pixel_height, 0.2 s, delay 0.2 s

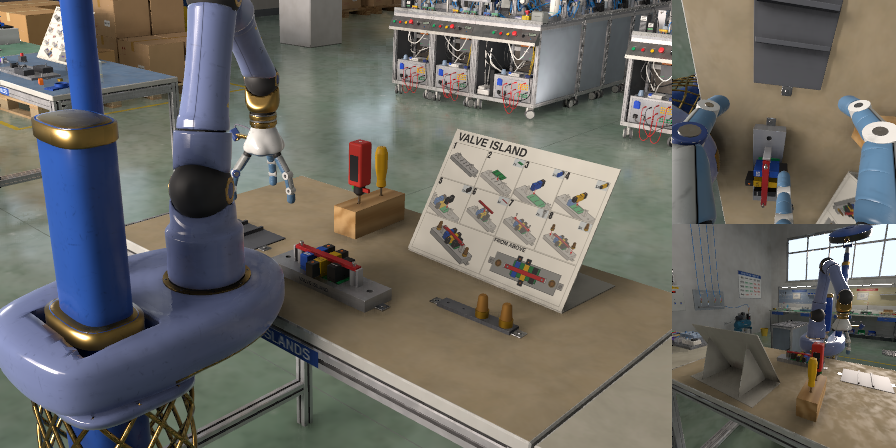R -156 566 1688, 0 100 1, 93 -1 37, 133, tips 0 -75 147, 64 37 147, -65 37 147. Base. Camera 716, 0 36 93, 100 0 0

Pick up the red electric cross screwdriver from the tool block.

R291162204500435500470t500512500i483490500m515491500 B500500500
